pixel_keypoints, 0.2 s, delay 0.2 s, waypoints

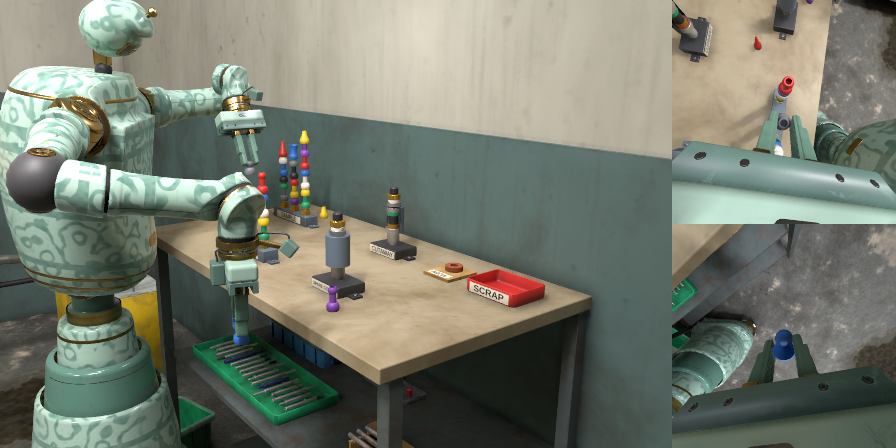R -159 168 1126, -1 97 26, 28 25 -93, 25. L -210 -155 1638, 25 96 -16, -85 14 -51, 18. Base. Camera 1347, -1 -97 -25

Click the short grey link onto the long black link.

R402546500403645490405651511 L402336500409404503417403497 B500500499
